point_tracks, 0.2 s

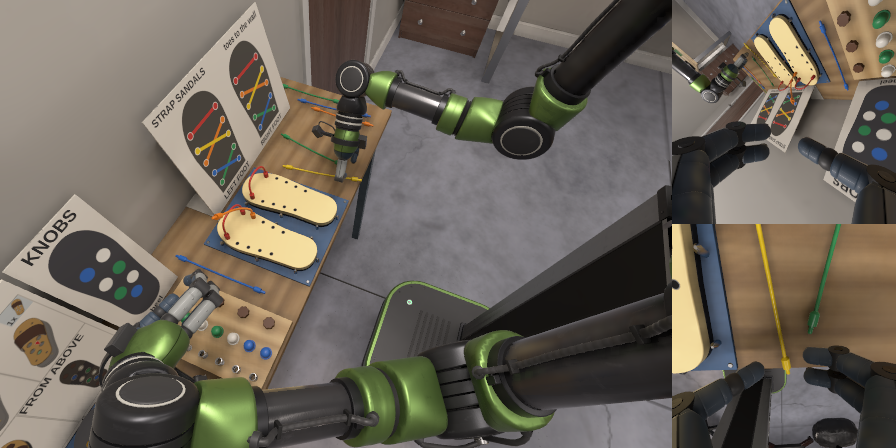R 27 -142 911, 2 46 89, 28 -85 44, 36, tips 0 -27 129, 12 26 130, -12 26 131. L -207 90 488, 1 -49 87, -84 47 27, 26, tips 0 22 130, 12 -21 131, -12 -21 131. Base. Camera 1586, 3 -49 -87
0: (345.8, 136.9, 0.804)
1: (342.5, 177.0, 0.899)
2: (348.4, 159.8, 0.923)
3: (0.000, -0.027, 0.129)
4: (0.012, 0.026, 0.130)
5: (-0.012, 0.026, 0.131)
10: (144.1, 359.8, 0.383)
11: (173.8, 294.9, 0.494)
12: (197.8, 280.9, 0.482)
13: (0.000, 0.022, 0.130)
14: (0.012, -0.021, 0.131)
15: (-0.012, -0.021, 0.131)
base: (0.000, 0.000, 0.000)

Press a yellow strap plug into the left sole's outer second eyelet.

0: (345.9, 138.6, 0.810)
1: (342.9, 178.7, 0.903)
2: (349.1, 161.9, 0.928)
10: (144.2, 359.9, 0.383)
11: (173.8, 295.0, 0.494)
12: (198.0, 280.8, 0.481)
13: (0.000, 0.023, 0.129)
